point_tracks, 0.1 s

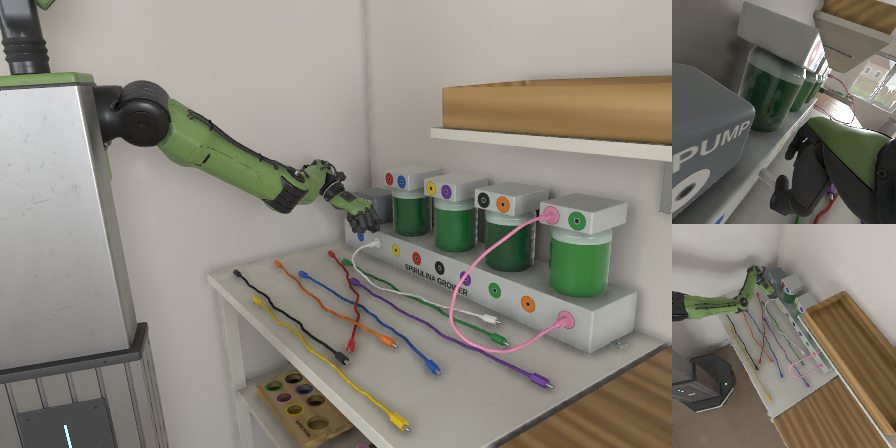R 90 29 1404, 32 91 26, 66 -2 -75, 14, tips 17 26 106, 17 67 108, 7 44 74, -10 40 66. Base. Camera 508, -6 -96 -28
0: (353.9, 193.7, 1.373)
1: (363.1, 233.6, 1.417)
2: (371.8, 233.6, 1.391)
3: (0.017, 0.026, 0.106)
4: (0.017, 0.067, 0.108)
5: (0.007, 0.044, 0.074)
6: (-0.010, 0.040, 0.066)
base: (0.000, 0.000, 0.000)

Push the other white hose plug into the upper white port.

0: (356.1, 184.7, 1.372)
1: (366.3, 225.2, 1.412)
2: (376.7, 223.1, 1.393)
3: (0.017, 0.027, 0.107)
6: (-0.010, 0.041, 0.066)
